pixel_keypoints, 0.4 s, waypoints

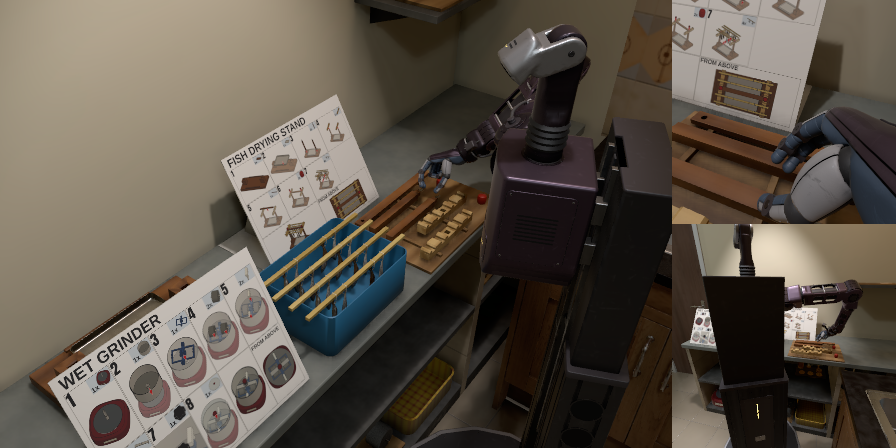R 242 -97 1786, -36 92 14, -78 -38 50, 27, tips 12 20 104, 20 59 105, 5 60 106, -9 34 55, -18 33 50. Base. Camera 1079, 1 -80 -60

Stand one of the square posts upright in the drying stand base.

R607404518598472518583463517t500500500i500500500m500500500r500500500l501500499 B500500500
